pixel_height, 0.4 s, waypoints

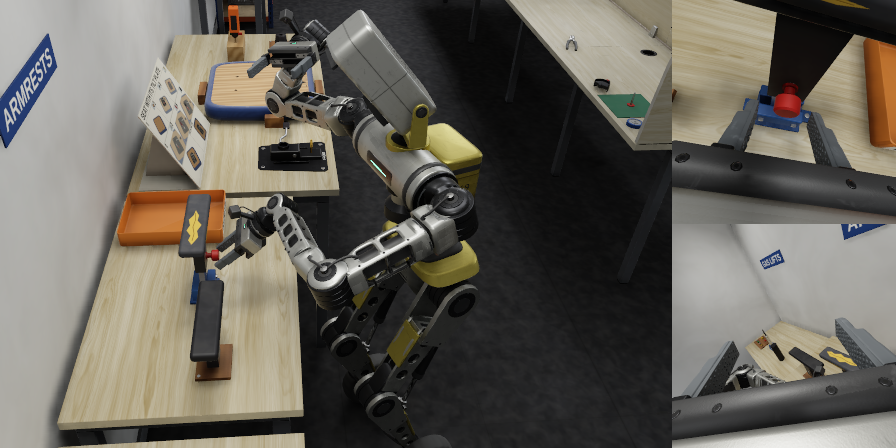R -130 627 1366, -44 7 -90, -87 21 44, 110. L -263 1046 1208, -74 67 -6, -8 0 100, 56. Base. Camera 1171, 1 61 79, 100 -2 0

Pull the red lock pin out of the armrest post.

R272071544 L214254126500500500500
